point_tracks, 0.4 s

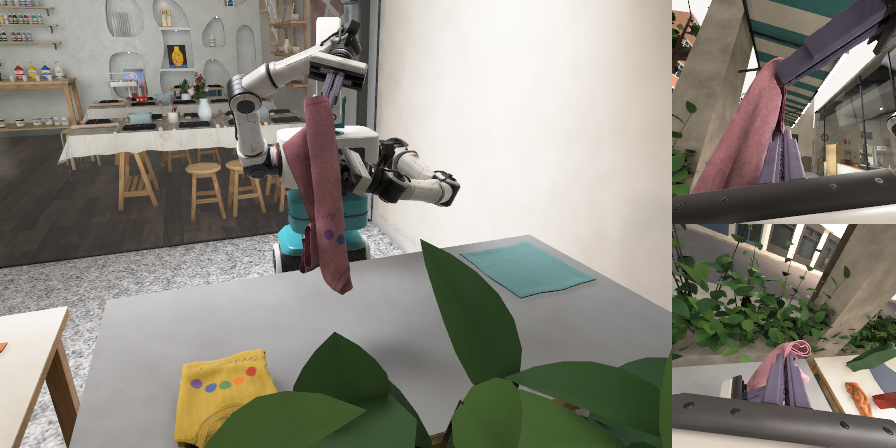R -22 -247 940, -18 77 -61, -97 -24 -1, 4. L -82 -166 959, -84 -30 -45, -20 -59 78, 3. Base. Camera 1478, 0 -92 -38
0: (335.1, 75.2, 1.014)
1: (330.1, 108.3, 0.940)
2: (319.3, 105.6, 0.940)
10: (343.3, 166.4, 1.012)
11: (296.4, 144.2, 0.968)
12: (297.8, 149.0, 0.950)
base: (0.000, 0.000, 0.000)

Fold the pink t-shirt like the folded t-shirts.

0: (335.1, 75.0, 1.014)
1: (329.2, 107.9, 0.940)
2: (320.1, 105.6, 0.940)
10: (343.3, 166.5, 1.012)
11: (296.5, 144.4, 0.967)
12: (297.8, 148.9, 0.951)
